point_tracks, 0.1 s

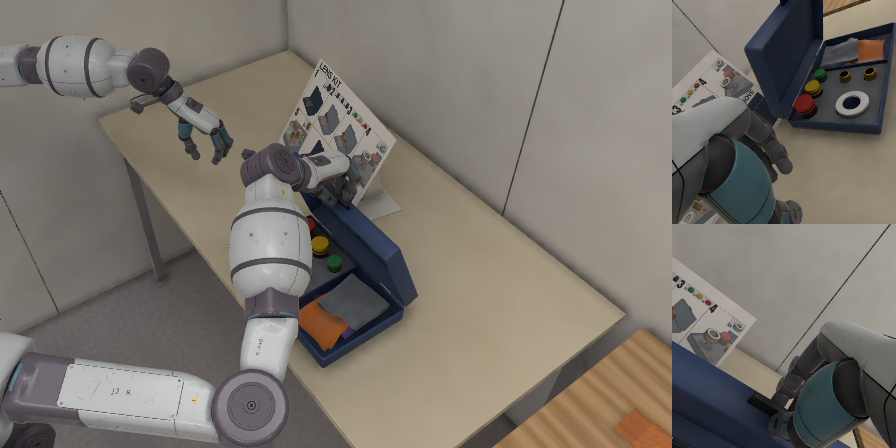R 2 -64 1415, 23 53 81, 77 -61 19, 4, tips 22 44 153, 30 69 155, 6 69 154. L -331 -176 1645, -1 70 72, -99 -13 11, 32, tips 21 -32 153, 30 -84 154, 6 -84 154. Base. Camera 1263, 2 -70 -72
0: (322.7, 160.0, 1.317)
1: (331.7, 196.9, 1.412)
2: (340.2, 190.3, 1.417)
3: (0.022, 0.044, 0.153)
4: (0.030, 0.069, 0.155)
5: (0.006, 0.069, 0.154)
10: (198.5, 115.6, 1.559)
11: (195.1, 152.8, 1.648)
12: (214.9, 155.2, 1.642)
13: (0.021, -0.032, 0.153)
14: (0.030, -0.084, 0.154)
15: (0.006, -0.084, 0.154)
base: (0.000, 0.000, 0.000)

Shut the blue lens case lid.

0: (313.7, 167.5, 1.313)
1: (326.3, 201.8, 1.410)
2: (333.2, 196.0, 1.413)
3: (0.023, 0.052, 0.151)
4: (0.030, 0.063, 0.153)
5: (0.006, 0.067, 0.153)
10: (198.5, 115.6, 1.559)
11: (195.0, 152.8, 1.648)
12: (214.9, 155.3, 1.642)
13: (0.021, -0.031, 0.153)
14: (0.029, -0.085, 0.155)
15: (0.006, -0.085, 0.154)
